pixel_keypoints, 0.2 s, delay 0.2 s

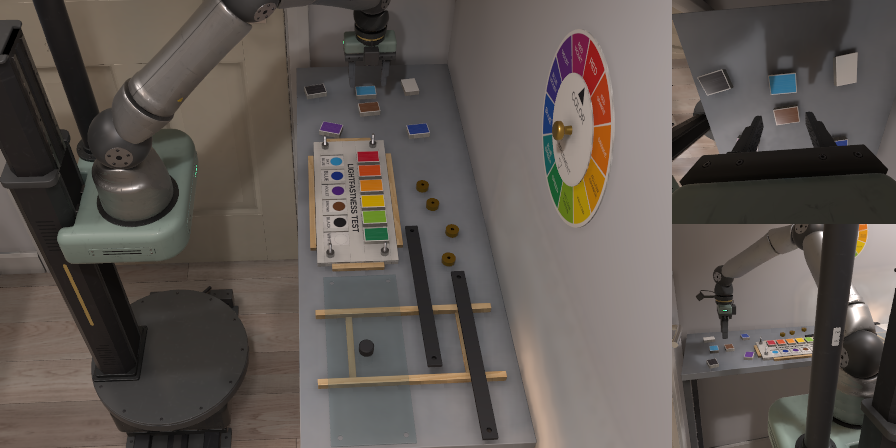R 73 -328 1645, -1 63 78, 100 -5 5, 61. Base. Camera 1103, 0 -66 -75

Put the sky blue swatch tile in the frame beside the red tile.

R531219535512284531546281531 B500500500
